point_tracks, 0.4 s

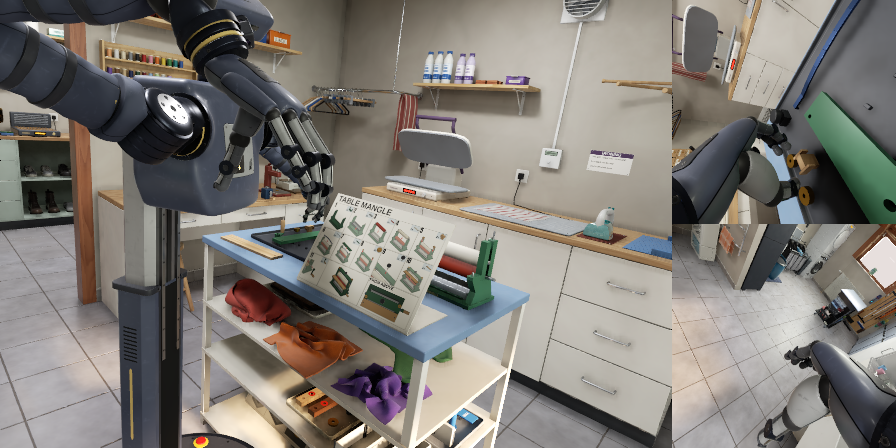R -72 -39 467, -10 96 24, 96 16 -24, 96, tips 15 -12 123, 21 106 124, 4 106 125, -13 107 122, -28 104 102. L -110 -19 1818, -40 76 51, -70 10 -71, 40, tips 15 -20 124, 24 -74 125, 6 -74 125, -10 -40 66, -22 -39 60. Base. Camera 499, 10 -97 -24
0: (276.5, 72.6, 0.438)
1: (222.2, 180.4, 0.481)
2: (319.6, 195.0, 0.454)
3: (0.015, -0.012, 0.123)
4: (0.021, 0.106, 0.124)
5: (0.004, 0.106, 0.125)
6: (-0.013, 0.107, 0.122)
7: (-0.028, 0.104, 0.102)
10: (320.0, 196.2, 1.756)
11: (304.0, 219.2, 1.796)
12: (314.4, 217.8, 1.839)
13: (0.015, -0.020, 0.124)
14: (0.024, -0.074, 0.125)
15: (0.006, -0.074, 0.125)
16: (-0.010, -0.040, 0.066)
17: (-0.022, -0.039, 0.060)
base: (0.000, 0.000, 0.000)

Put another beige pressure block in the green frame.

0: (276.8, 72.7, 0.438)
1: (222.4, 180.4, 0.481)
2: (319.7, 195.0, 0.454)
10: (319.8, 201.8, 1.761)
11: (304.1, 224.7, 1.802)
12: (314.5, 223.2, 1.844)
14: (0.024, -0.073, 0.125)
15: (0.006, -0.075, 0.125)
17: (-0.021, -0.039, 0.060)
